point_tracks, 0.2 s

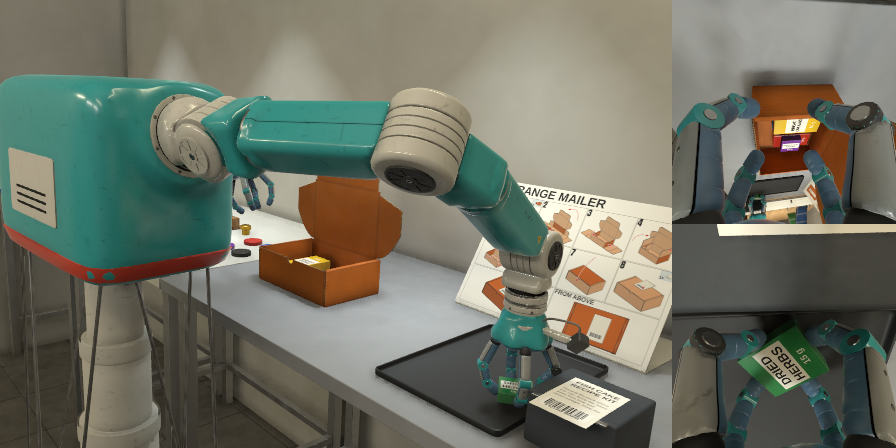R 267 246 894, -4 97 22, -99 -6 10, 43, tips 0 -28 121, 31 0 122, 0 28 121, -30 0 122. L -202 -47 1496, 29 95 5, 4 -7 100, 56, tips 0 35 123, 35 0 123, 0 -35 123, -35 0 123. Base. Camera 448, 4 -98 -21
0: (523.0, 312.3, 0.867)
1: (536.1, 390.2, 0.891)
2: (492.6, 386.4, 0.897)
3: (0.000, -0.028, 0.121)
4: (0.031, 0.000, 0.122)
5: (0.000, 0.028, 0.121)
6: (-0.030, 0.000, 0.122)
10: (239.3, 157.9, 1.489)
11: (256.6, 203.7, 1.534)
12: (251.2, 204.8, 1.458)
13: (0.000, 0.035, 0.123)
14: (0.035, 0.000, 0.123)
15: (0.000, -0.035, 0.123)
16: (-0.035, 0.000, 0.123)
base: (0.000, 0.000, 0.000)

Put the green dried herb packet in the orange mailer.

0: (522.3, 295.2, 0.865)
1: (530.2, 373.3, 0.889)
2: (497.0, 370.5, 0.894)
3: (0.000, 0.000, 0.105)
4: (-0.012, 0.000, 0.092)
5: (0.000, -0.011, 0.096)
6: (0.012, 0.000, 0.094)
10: (239.3, 157.9, 1.489)
11: (256.5, 203.7, 1.534)
12: (251.1, 204.8, 1.458)
14: (0.036, 0.000, 0.123)
